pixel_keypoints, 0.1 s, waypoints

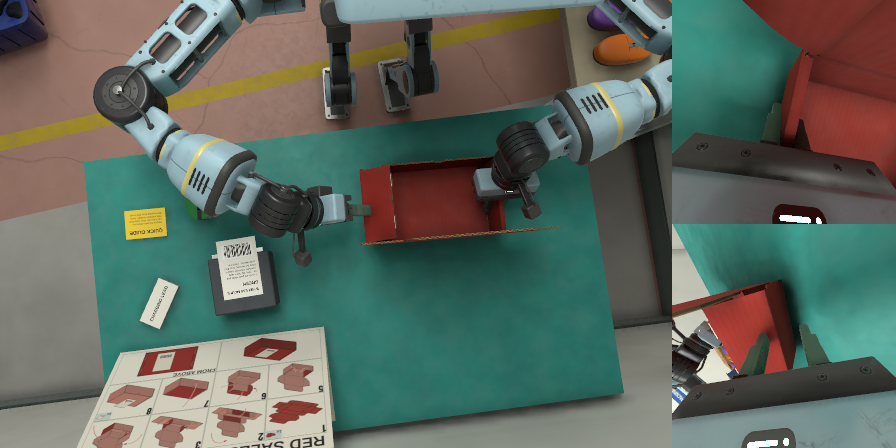R 37 -22 993, 66 0 75, -74 11 66, 43. L 323 -34 1057, 2 46 89, -100 9 -2, 9. Base. Camera 1869, 1 -7 -100

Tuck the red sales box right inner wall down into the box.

R503478492554477498525484498 L669429519648477515659476515 B500500500
